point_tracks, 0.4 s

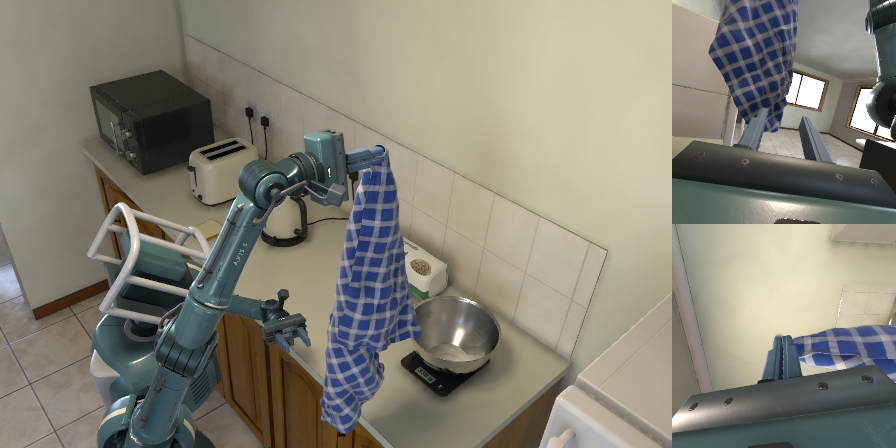R 65 -115 1006, 83 -26 48, 9 93 35, 2. L -98 302 1511, 39 25 -89, -91 21 -35, 45. Camera 1321, 2 -82 -57
0: (312.8, 170.1, 0.948)
1: (373.4, 147.8, 1.002)
2: (374.3, 160.5, 1.010)
10: (280.9, 324.3, 1.617)
11: (283.7, 346.9, 1.499)
12: (307.9, 339.7, 1.522)

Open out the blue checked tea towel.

0: (312.8, 169.7, 0.947)
1: (373.6, 147.9, 1.002)
2: (374.4, 159.6, 1.009)
10: (280.9, 324.3, 1.617)
11: (283.7, 346.9, 1.499)
12: (307.8, 339.7, 1.522)
